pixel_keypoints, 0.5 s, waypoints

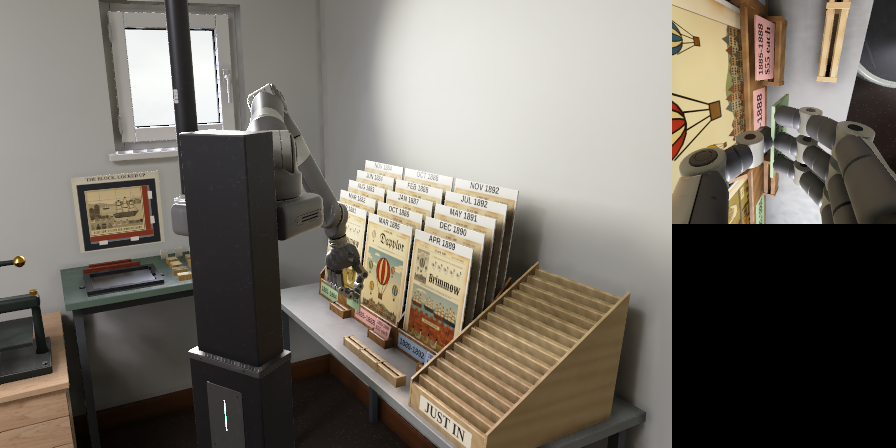R 50 227 1944, 23 92 32, -86 34 -37, 0, tips 0 -22 175, 30 -1 169, 0 -1 169, -30 -1 169. Base. Camera 820, -3 -97 -23

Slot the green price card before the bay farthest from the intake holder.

R489547587500589586496592587t500531484i500486491m500486491r500486491 B500500500
